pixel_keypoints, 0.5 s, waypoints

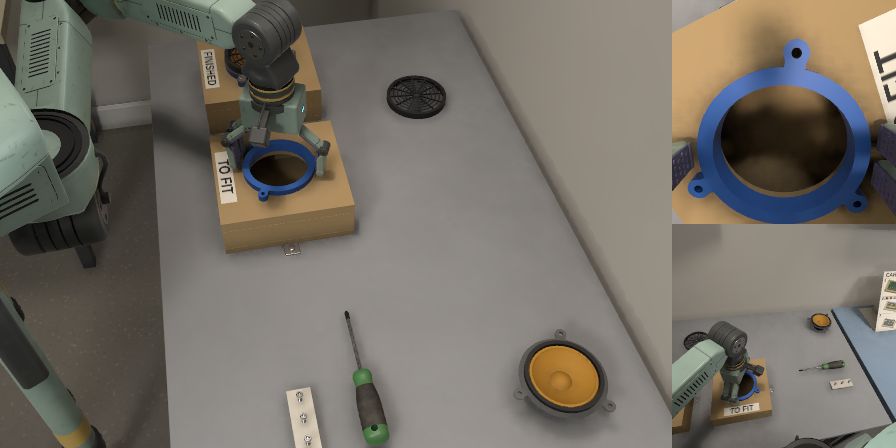R -88 -91 1112, 0 64 77, -98 -16 14, 120. Base. Camera 873, 0 -64 -77

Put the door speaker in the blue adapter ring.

R443318484493419485402397486 B500500500
